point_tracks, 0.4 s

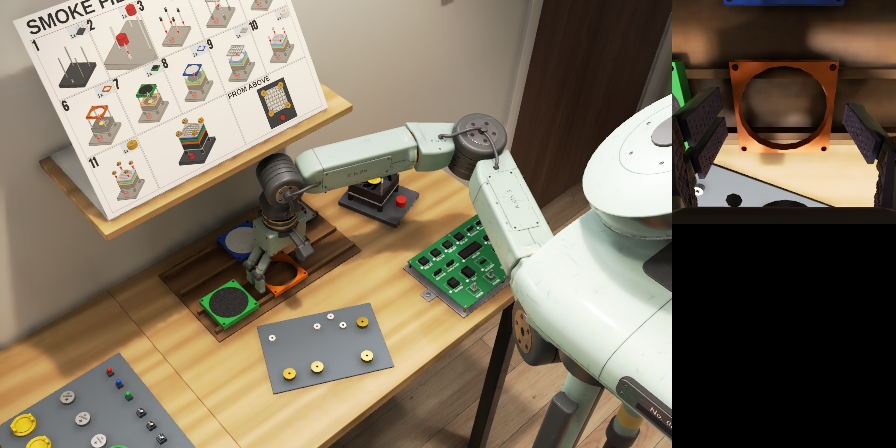R -110 85 1493, -7 65 76, 76 -46 46, 96. Base. Camera 1164, 1 -70 -71
0: (278.5, 227.1, 1.402)
1: (253.6, 282.2, 1.466)
2: (301.3, 253.0, 1.519)
base: (0.000, 0.000, 0.000)

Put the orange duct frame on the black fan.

0: (274.3, 225.9, 1.411)
1: (253.4, 284.0, 1.471)
2: (300.9, 254.5, 1.523)
